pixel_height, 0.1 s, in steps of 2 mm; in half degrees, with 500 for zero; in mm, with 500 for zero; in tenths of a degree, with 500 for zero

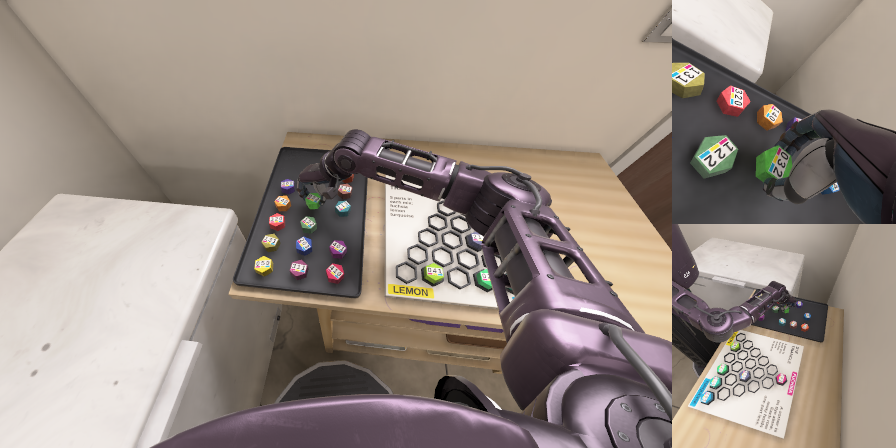R -57 486 420, 0 100 0, -86 0 51, 31, tips 12 17 104, 20 61 106, 5 61 105, -8 33 52, -17 33 47. Base. Camera 1384, 0 82 57, 100 0 0

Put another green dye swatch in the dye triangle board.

R325197461500495500485t501514497i499493499m500494498r500500499l500500498 B500500500
